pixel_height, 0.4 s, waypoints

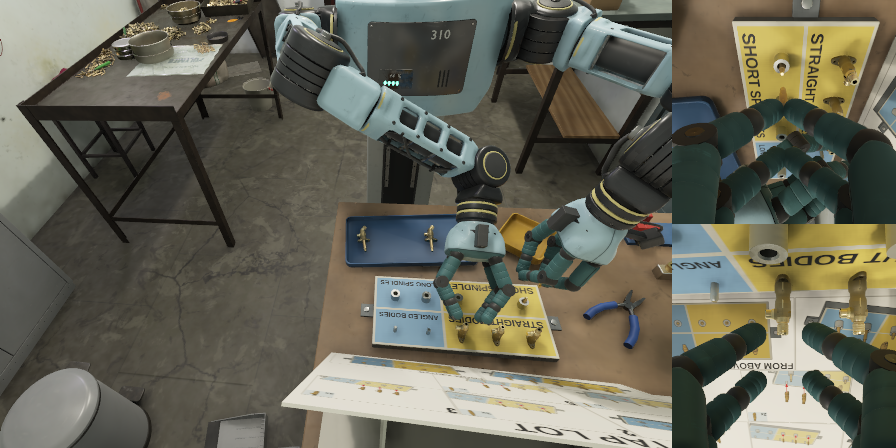R 168 493 264, -17 51 -84, 98 1 -20, 22, tips 19 -19 131, 19 19 131, -19 21 131, -19 -20 131. L 268 457 305, -29 96 2, -11 -2 -99, 0, tips 19 7 131, 19 -8 131, -19 -5 130, -19 6 130. Base. Camera 567, -4 74 67, 100 6 0

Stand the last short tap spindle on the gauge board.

R451243110522495496487t500508498i500490497m500491498r500509498 L533272110501500501500t500491495i500513493m500512493r500487494 B500500500
